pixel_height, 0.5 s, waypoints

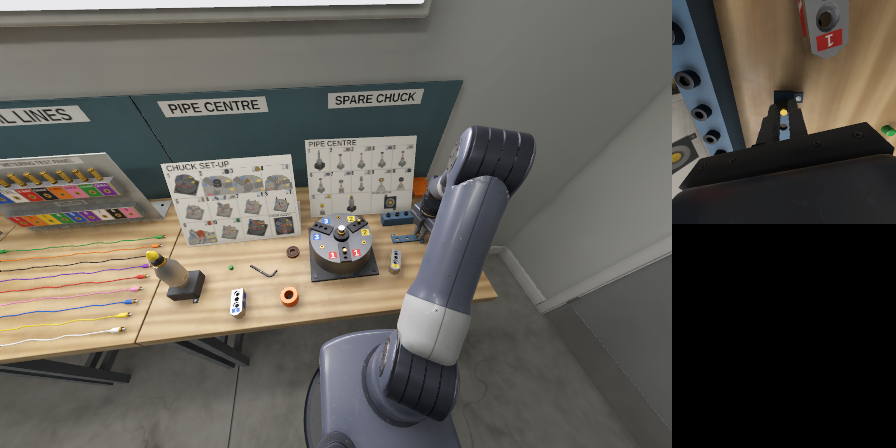R 314 672 512, 0 100 0, 42 0 -91, 15. Base. Head -5 50. Camera 699, 0 77 64, 100 0 0

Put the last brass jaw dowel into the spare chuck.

R419230047500500500485 B500500500
